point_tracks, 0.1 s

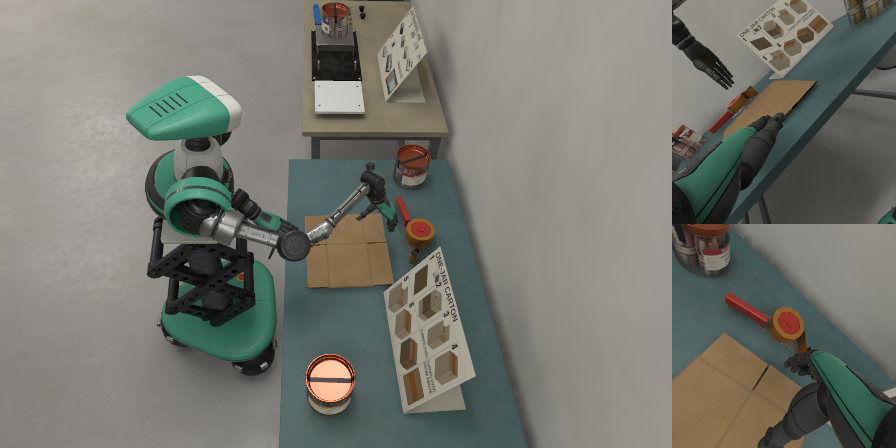R 138 -10 1698, -38 61 69, 92 19 34, 96, tips 15 -12 123, 21 106 124, 4 106 125, -12 107 122, -28 103 103. L -230 70 1797, 12 69 72, -95 -12 27, 30, tips 55 -104 74, 27 -144 97, 4 -153 102, -18 -145 97, -40 -122 87. Base. Camera 2209, 4 -64 -77
0: (389.1, 198.3, 1.615)
1: (358.9, 217.0, 1.678)
2: (387.9, 223.2, 1.717)
3: (0.015, -0.012, 0.123)
4: (0.021, 0.106, 0.124)
5: (0.004, 0.106, 0.125)
6: (-0.012, 0.107, 0.122)
7: (-0.028, 0.103, 0.103)
10: (267.2, 219.5, 1.711)
11: (268.2, 240.6, 1.804)
12: (280.2, 242.3, 1.790)
13: (0.055, -0.104, 0.074)
14: (0.027, -0.144, 0.097)
15: (0.004, -0.153, 0.102)
16: (-0.018, -0.145, 0.097)
17: (-0.040, -0.122, 0.087)
base: (0.000, 0.000, 0.000)

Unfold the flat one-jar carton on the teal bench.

0: (393.5, 204.1, 1.651)
1: (364.1, 222.4, 1.715)
2: (392.5, 228.1, 1.754)
7: (-0.028, 0.105, 0.102)
10: (267.2, 219.5, 1.711)
11: (268.1, 240.6, 1.804)
12: (280.3, 242.3, 1.790)
17: (-0.040, -0.124, 0.085)
